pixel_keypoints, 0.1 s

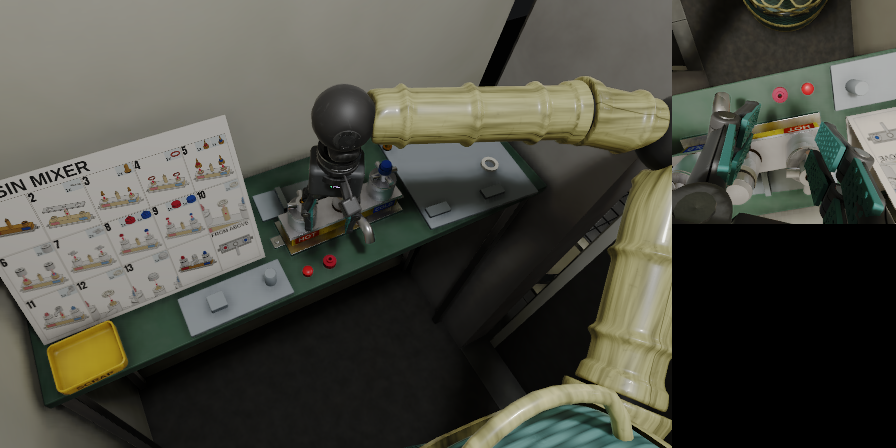R -11 -15 829, -9 54 84, -100 -6 -7, 56. Base. Camera 832, 8 -54 -84

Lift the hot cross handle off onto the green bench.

R487383480506461478459447487 B500500500
